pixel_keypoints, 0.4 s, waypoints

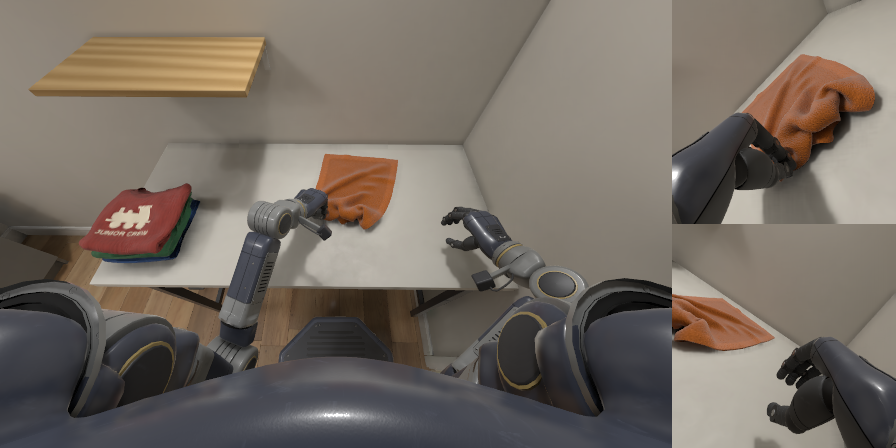R 282 19 559, -20 10 97, -12 -99 8, 31, tips 15 24 125, 21 69 125, 4 69 125, -12 70 122, -28 72 109. L -42 -25 666, 13 37 92, -43 86 -28, 0, tips 12 -44 125, 20 -48 125, 4 -59 126, -13 -48 122, -27 -49 109. Base. Head 0 60. Camera 585, 0 -50 -87

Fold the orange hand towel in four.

R652502501612522501610497500t500503500i500498500m500497500r500498500l500498500 L474458505482491504485483504t507470486i499516493m501513495r500500500l500500500 E500499
